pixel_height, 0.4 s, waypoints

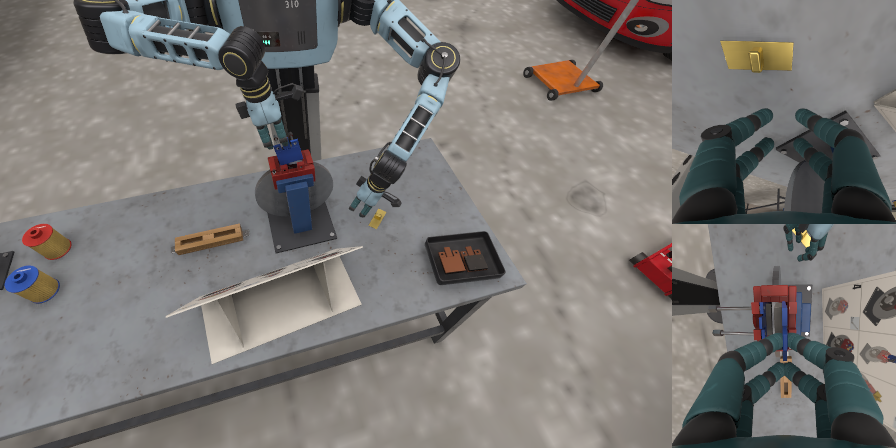R -139 535 597, 14 99 4, 27 1 -96, 0, tips 19 -6 130, 19 8 130, -19 5 130, -19 -5 130. L 83 813 612, -27 95 14, -47 0 -88, 22, tips 19 19 131, 19 -19 131, -19 -19 131, -19 19 131. Base. Camera 883, 1 83 56, 100 -1 0

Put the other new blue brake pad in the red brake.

R276140349500500500500t500528481i500458462m500462465r500538465 L372203073500502500499i500500500m500500500r500500500 B500500500
